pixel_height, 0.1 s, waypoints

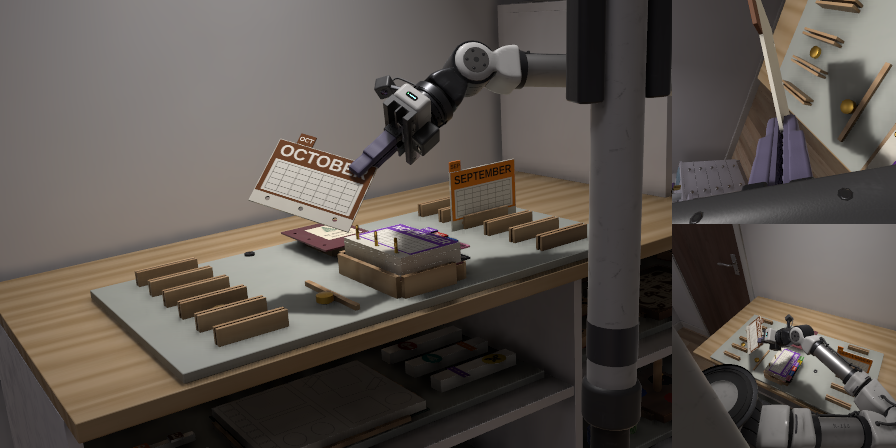R 15 223 1123, -75 51 -42, 6 68 73, 2. Base. Camera 418, -2 26 97, 100 8 0

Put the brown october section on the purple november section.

R389174181473524506498 B500500500
